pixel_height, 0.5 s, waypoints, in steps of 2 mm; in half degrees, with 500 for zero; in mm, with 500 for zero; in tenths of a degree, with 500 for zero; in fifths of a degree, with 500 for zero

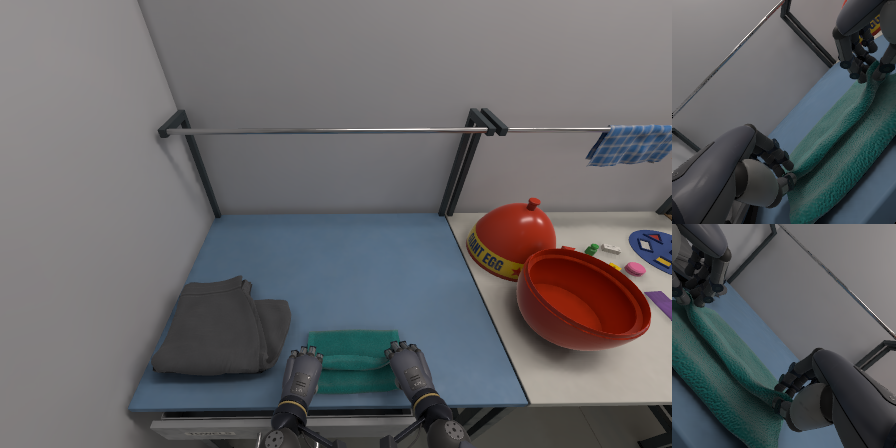R 140 728 302, -5 83 55, -31 -54 79, 4, tips 17 41 123, 21 60 126, 4 59 125, -13 57 122, -28 59 109. L -55 728 291, 1 84 55, -26 53 -81, 3, tips 17 -41 123, 21 -59 126, 4 -57 125, -13 -57 122, -28 -58 109. Base. Head 0 42. Camera 1549, 0 67 74, 100 0 0

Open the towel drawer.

R392363413486500507526t498483501i500509499m500511500r500513500l501514500 L313367412487500493527t497517501i500489499m500487500r500487500l500485500 B500500500
